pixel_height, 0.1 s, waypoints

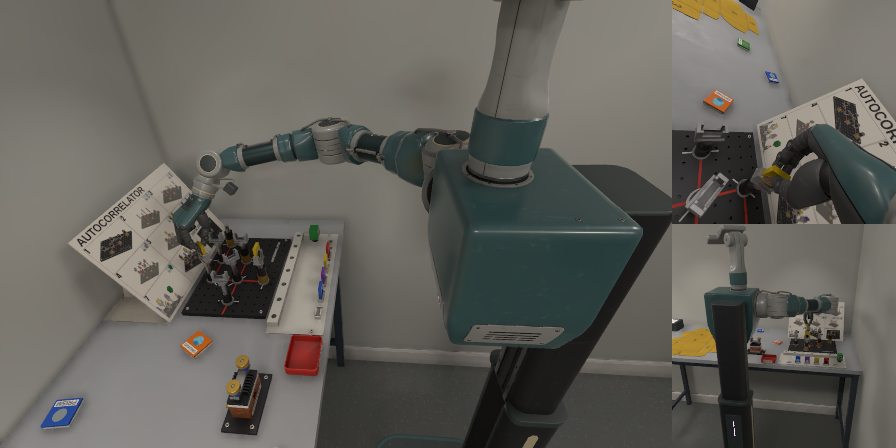R -402 556 728, -3 100 0, -69 -2 -73, 4, tips 16 37 124, 24 55 125, 7 55 125, -10 43 56, -22 42 51. Base. Camera 698, -3 57 82, 100 5 0

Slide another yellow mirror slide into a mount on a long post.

R199244138500500500496t501511496i498494498m499495498r500500500l501499500 B500500500
